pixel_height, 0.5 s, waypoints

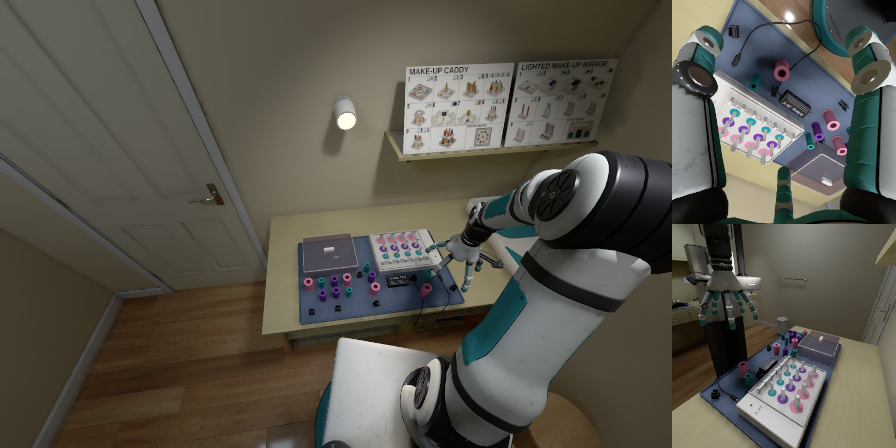R 409 699 408, 0 100 0, -99 0 16, 158, tips 0 -90 147, 85 -28 147, 53 73 147, -53 73 147, -85 -28 147. Base. Camera 988, 0 76 65, 100 0 0

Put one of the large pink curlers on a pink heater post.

R438279169500500500500
